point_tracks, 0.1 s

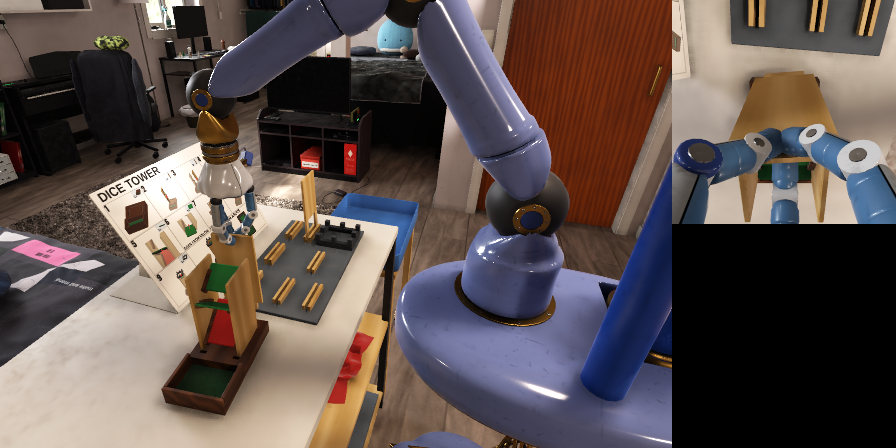R -190 19 735, 0 86 51, 73 35 -59, 1, tips 0 -8 145, 6 1 145, -10 7 147. Base. Camera 594, 0 -87 -49
0: (223.1, 173.2, 0.674)
1: (229.0, 231.3, 0.741)
2: (235.6, 235.5, 0.728)
3: (0.000, -0.008, 0.145)
4: (0.006, 0.001, 0.145)
5: (-0.010, 0.007, 0.147)
base: (0.000, 0.000, 0.000)

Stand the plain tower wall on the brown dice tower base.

0: (223.9, 174.3, 0.675)
1: (227.3, 232.8, 0.741)
2: (236.3, 238.7, 0.722)
3: (0.000, 0.007, 0.137)
4: (-0.014, -0.008, 0.130)
5: (0.014, -0.008, 0.130)
